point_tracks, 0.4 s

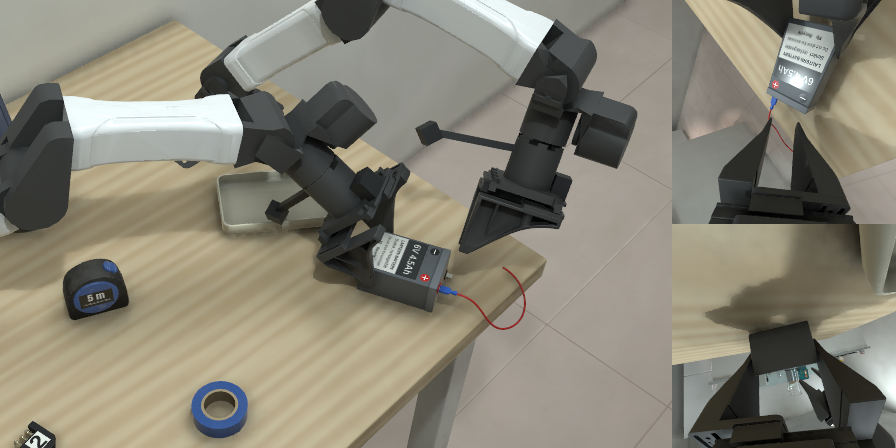R 50 43 1200, 69 64 34, 34 -70 63, 71. L 159 20 1162, -29 92 26, 12 -23 96, 31. Camera 921, 6 -69 -72
0: (308.4, 195.5, 1.159)
1: (363.0, 283.9, 1.172)
2: (385.7, 231.8, 1.229)
10: (498.2, 146.9, 1.130)
11: (465.2, 234.3, 1.186)
12: (465.5, 244.7, 1.137)

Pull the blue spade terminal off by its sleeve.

0: (303.5, 208.8, 1.143)
1: (366.6, 290.1, 1.165)
2: (378.6, 237.7, 1.221)
10: (503.2, 155.7, 1.133)
11: (466.5, 242.6, 1.186)
12: (468.2, 252.4, 1.136)
